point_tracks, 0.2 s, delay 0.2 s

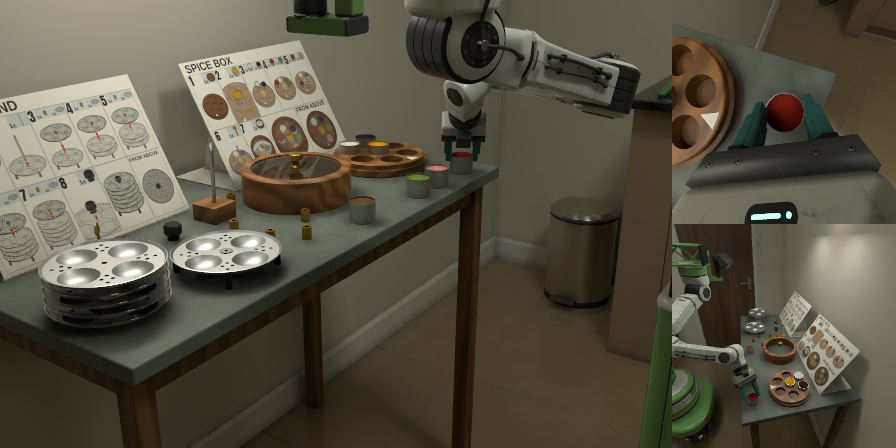R 288 -162 1835, 9 53 84, 99 3 -12, 50. Base. Camera 546, -2 -94 -35
0: (463.1, 118.9, 1.733)
1: (445.1, 152.1, 1.839)
2: (476.2, 152.6, 1.830)
base: (0.000, 0.000, 0.000)

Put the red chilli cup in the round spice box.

0: (454.5, 95.9, 1.718)
1: (438.2, 130.8, 1.822)
2: (465.0, 131.0, 1.817)
